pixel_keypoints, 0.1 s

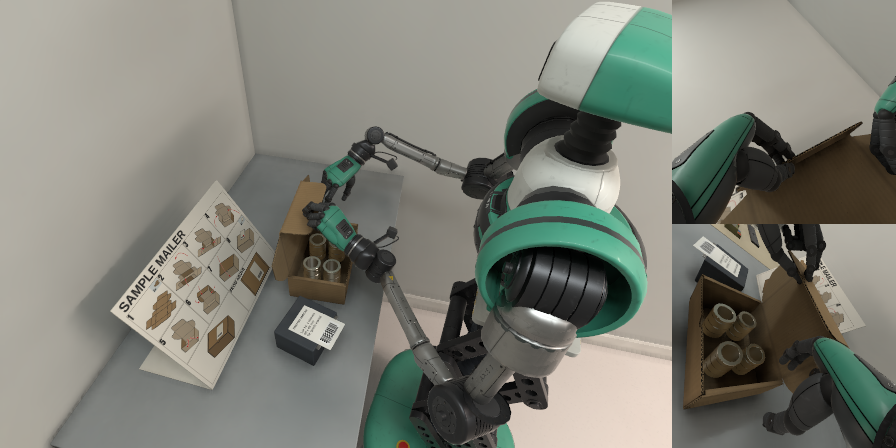R -4 -68 1119, -24 71 66, -72 33 -61, 68, tips 14 5 124, 24 88 126, 6 88 126, -10 40 66, -22 39 59. L -63 -25 946, -74 -15 66, 29 81 51, 0, tips 14 -39 124, 22 -53 126, 4 -53 124, -10 -42 56, -22 -42 51. Base. Camera 878, 2 -72 -69

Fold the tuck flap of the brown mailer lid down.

R507416500508458500487471500t500500500i500500500m500500500r500500500l500500500 L509505518474496514473486514t501477490i498514494m501512494r500500500l500500500 B500500500
